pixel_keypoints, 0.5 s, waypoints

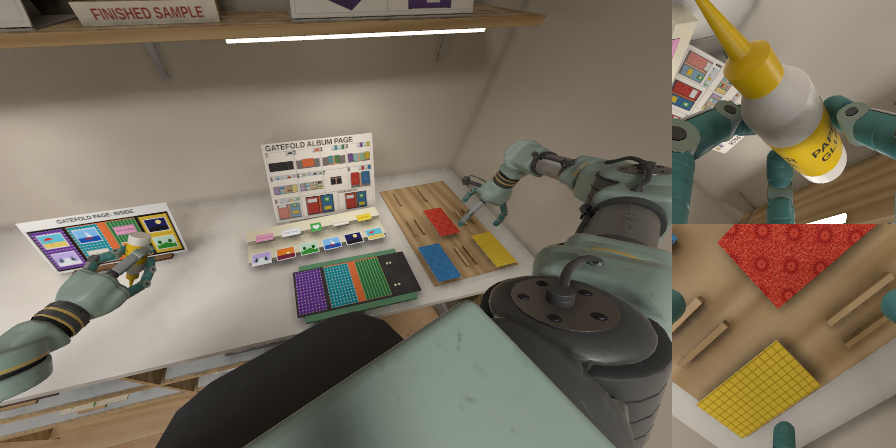R 486 -34 786, -7 61 79, 83 -40 39, 131, tips 0 -74 146, 63 36 147, -64 37 147. L -429 67 498, 6 -52 85, -96 -27 -10, 34, tips 0 35 147, 19 -9 145, -15 -12 144. Base. Head -29 49. Camera 685, 0 -66 -75

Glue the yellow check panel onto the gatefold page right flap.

R693482475652525494687513451t500500500i500500500m500500500 L255608500298540501316547498t500475491i497510497m505518493 B500500500
